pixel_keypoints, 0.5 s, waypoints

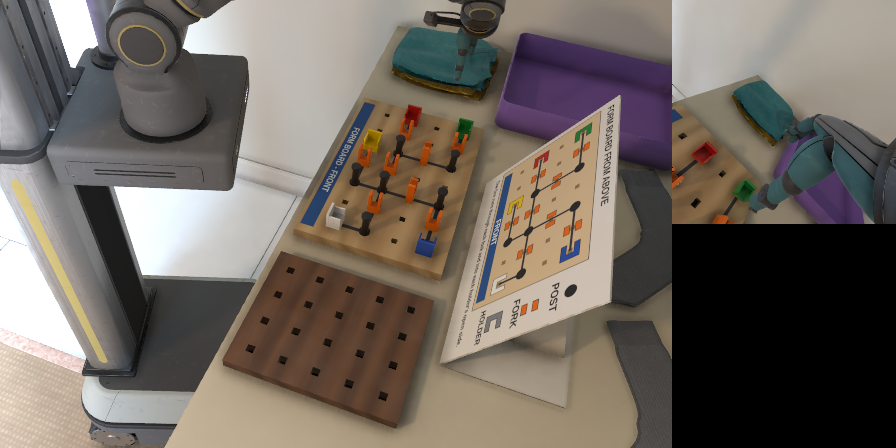R 239 -307 1107, -5 65 75, 31 -71 63, 81, tips 13 -9 103, 18 89 104, 3 89 106. Base. Camera 1573, 6 -65 -76

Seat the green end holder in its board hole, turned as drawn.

R640150484620262485629220486t500499500i500499501m500501500 B500500500
